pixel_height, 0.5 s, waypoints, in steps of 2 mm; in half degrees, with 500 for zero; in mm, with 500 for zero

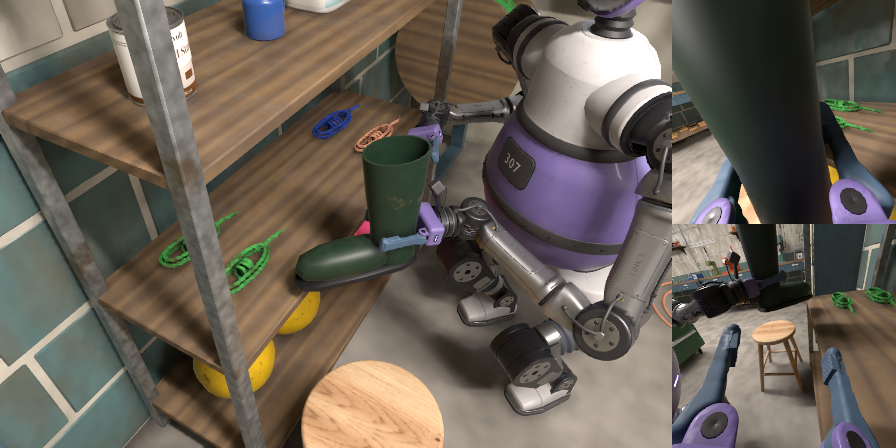R 194 717 1035, -39 7 -92, -83 41 38, 100. L 84 662 715, -96 -11 -27, -27 -3 96, 73. Camera 1422, 0 67 74, 100 0 0

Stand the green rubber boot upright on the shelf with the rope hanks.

R412158353 L345183381499567508491
